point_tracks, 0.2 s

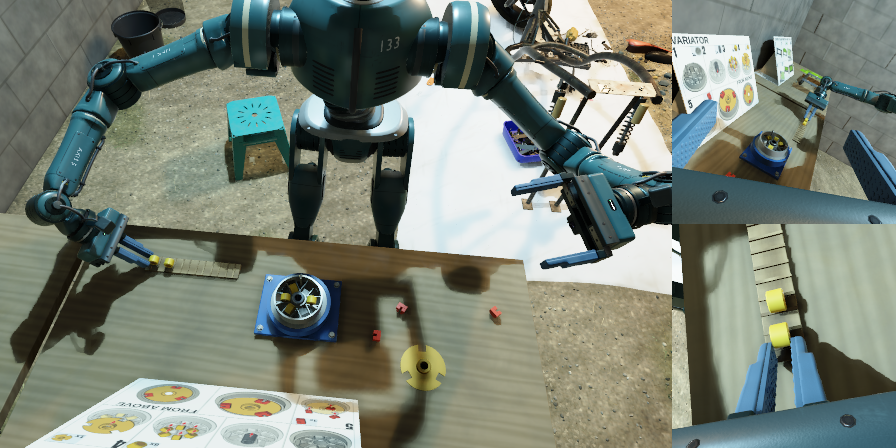R -423 75 932, 57 50 65, -8 82 -56, 14. L 297 2 629, -98 19 -7, -20 -90 38, 110. Base. Camera 1703, 2 -56 -83
0: (92.0, 230.2, 0.854)
1: (146.0, 250.3, 0.942)
2: (140.8, 263.7, 0.922)
10: (610.0, 209.2, 0.636)
11: (518.5, 186.1, 0.653)
12: (551.5, 265.1, 0.604)
base: (0.000, 0.000, 0.000)

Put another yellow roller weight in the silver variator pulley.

0: (90.2, 224.5, 0.826)
1: (144.1, 245.6, 0.917)
2: (140.4, 257.3, 0.901)
10: (610.1, 209.2, 0.636)
11: (518.6, 186.0, 0.653)
12: (551.7, 265.0, 0.604)
